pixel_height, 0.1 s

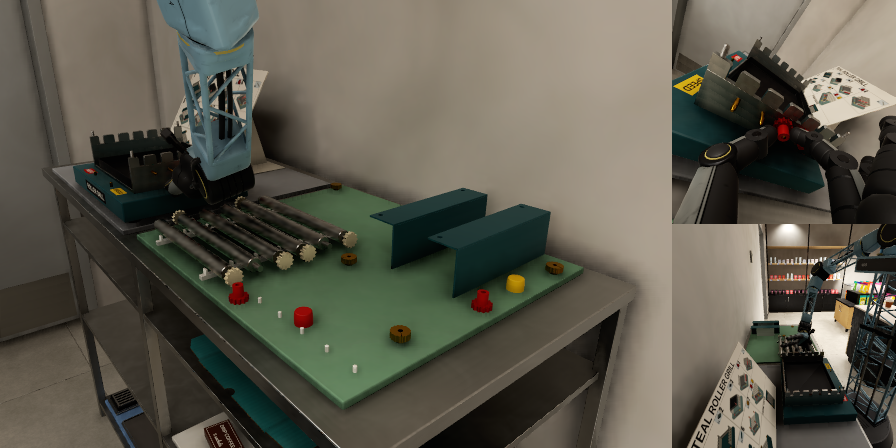R -310 280 1071, -44 19 87, 67 -57 47, 14, tips 0 -20 176, 30 121 160, 0 17 179, -30 118 163. Base. Camera 384, 0 36 93, 100 0 0

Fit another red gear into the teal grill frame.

R189167104500500500504t500499500i500500500m500502500r500501500
